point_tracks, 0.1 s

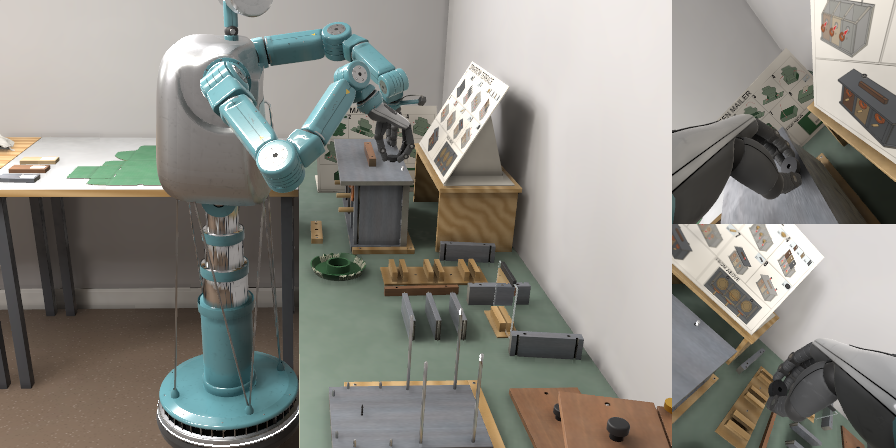R 140 -168 1789, -1 93 36, 100 -1 4, 19, tips 15 29 124, 25 63 125, 6 63 125. L 172 -255 2222, -1 93 36, 3 36 -93, 19, tips 15 -28 124, 24 -62 125, 6 -62 126. Base. Camera 788, 2 -93 -36
0: (393.6, 106.6, 1.746)
1: (384.0, 154.9, 1.789)
2: (399.7, 154.9, 1.790)
3: (0.015, 0.029, 0.124)
4: (0.025, 0.063, 0.125)
5: (0.006, 0.063, 0.125)
10: (392.9, 100.5, 2.178)
11: (392.0, 141.2, 2.204)
12: (390.7, 137.9, 2.240)
13: (0.015, -0.028, 0.124)
14: (0.024, -0.062, 0.125)
15: (0.006, -0.062, 0.126)
base: (0.000, 0.000, 0.000)

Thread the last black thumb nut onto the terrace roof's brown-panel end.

0: (393.5, 106.4, 1.746)
1: (387.0, 154.7, 1.789)
2: (396.7, 154.7, 1.790)
3: (0.017, 0.054, 0.115)
4: (0.022, 0.050, 0.121)
5: (0.005, 0.050, 0.120)
10: (392.9, 100.3, 2.179)
11: (391.8, 140.3, 2.212)
12: (390.9, 138.2, 2.234)
13: (0.017, -0.053, 0.115)
14: (0.022, -0.050, 0.121)
15: (0.006, -0.050, 0.120)
